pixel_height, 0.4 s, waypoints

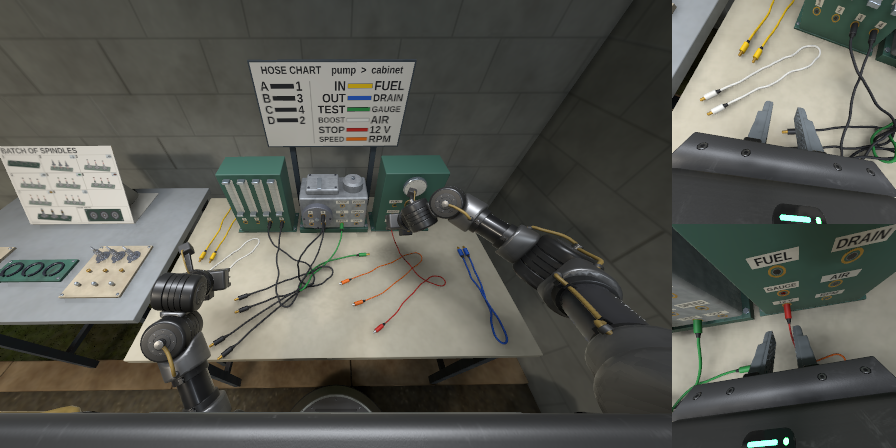R 212 597 533, -4 82 57, 100 0 7, 26. L -342 578 323, -18 77 62, 98 8 18, 31. Base. Head 0 48. Camera 717, 0 74 67, 100 0 0

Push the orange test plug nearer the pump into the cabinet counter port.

R387230111500467500500 L217274139 B500500500
